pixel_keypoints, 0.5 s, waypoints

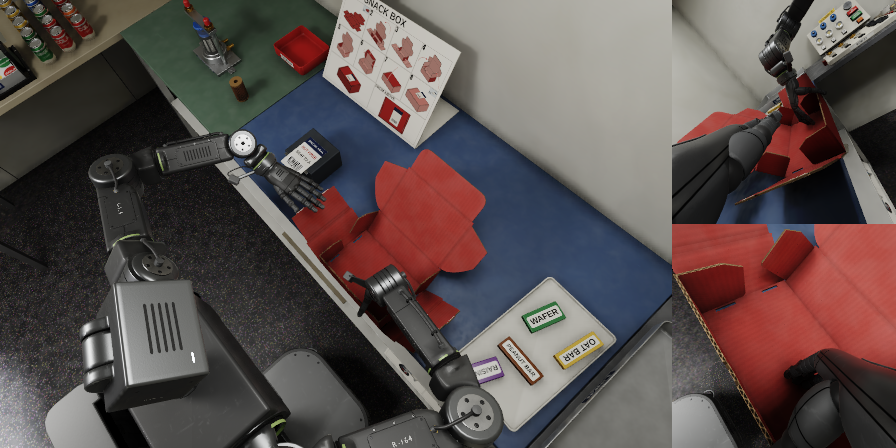R 79 190 1113, -32 68 66, 44 -51 74, 81, tips 13 -7 103, 17 88 105, 3 90 105, -11 92 101, -24 88 86. L -103 -53 1164, 32 59 74, -78 -28 56, 24, tips 47 -87 62, 22 -121 81, 3 -126 89, -15 -121 82, -34 -103 72. Base. Camera 1979, -12 -43 -90

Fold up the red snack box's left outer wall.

R550572509523634507536599504t500501500i500502500m500499500r498500501l500500500 L492442528505487519518492517t501500500i501500500m501499498r500500500l500500500 B500500500
